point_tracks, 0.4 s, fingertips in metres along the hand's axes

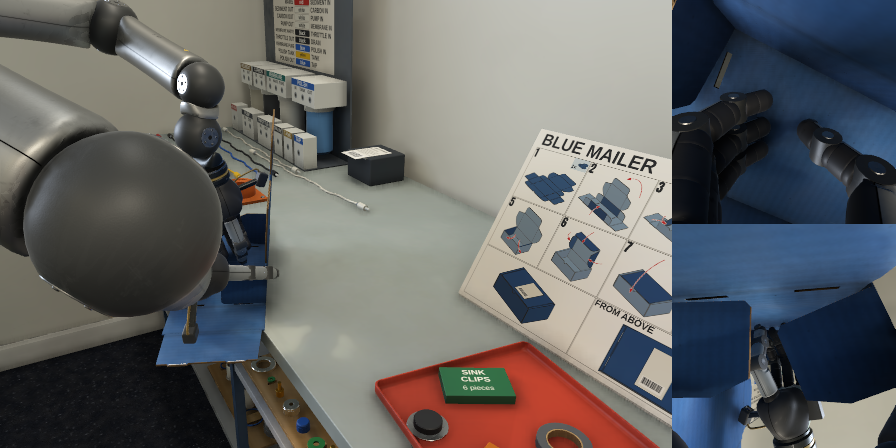R -203 84 876, -6 13 99, -100 3 -6, 126, tips 0 -102 125, 23 87 138, 0 97 132, -23 100 130. L -183 50 1019, 19 85 50, 45 37 -81, 20, tips 0 20 145, 23 -18 146, 0 -18 147, -23 -19 147. Base. Camera 1265, 0 -92 -39
0: (193.2, 271.6, 0.757)
1: (254.1, 273.4, 0.880)
2: (161.9, 276.9, 0.872)
3 thumb: (0.000, -0.102, 0.125)
4 index: (0.023, 0.087, 0.138)
5 middle: (0.000, 0.097, 0.132)
6 ring: (-0.023, 0.100, 0.130)
10: (217.5, 193.6, 0.960)
11: (240.1, 254.3, 1.003)
12: (233.5, 245.4, 1.036)
13 thumb: (0.000, 0.020, 0.145)
14 index: (0.023, -0.018, 0.146)
15 middle: (0.000, -0.018, 0.147)
16 ring: (-0.023, -0.019, 0.147)
base: (0.000, 0.000, 0.000)

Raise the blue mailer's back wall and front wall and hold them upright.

0: (197.5, 271.3, 0.760)
1: (257.0, 273.3, 0.884)
2: (164.9, 276.6, 0.874)
3 thumb: (0.000, -0.088, 0.134)
4 index: (0.023, 0.080, 0.141)
5 middle: (0.000, 0.093, 0.135)
6 ring: (-0.023, 0.095, 0.134)
10: (216.6, 200.2, 0.964)
11: (240.3, 260.3, 1.006)
12: (233.7, 251.7, 1.038)
13 thumb: (0.000, 0.019, 0.145)
14 index: (0.023, -0.018, 0.147)
16 ring: (-0.023, -0.016, 0.149)
